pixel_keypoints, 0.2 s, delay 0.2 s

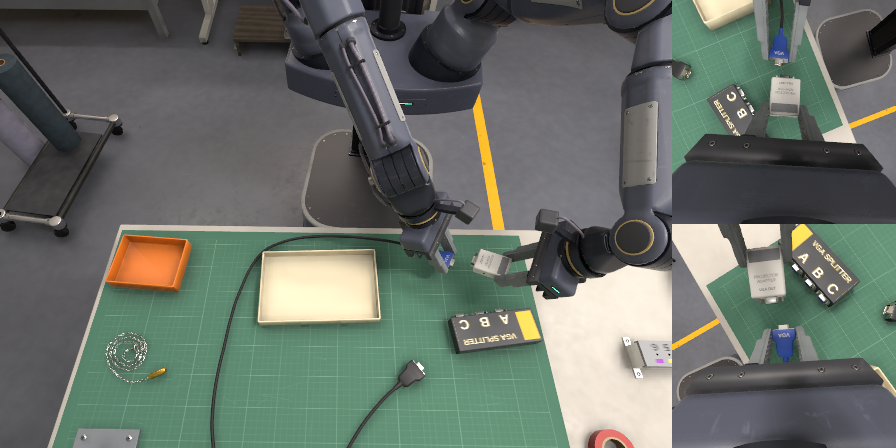R 200 62 723, 47 64 61, -47 77 -43, 33. L 294 76 678, -41 25 88, 47 -76 44, 41. Camera 719, 0 -49 -87

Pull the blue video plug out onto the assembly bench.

R580507546605561528602573548 L734546500673547497665582503
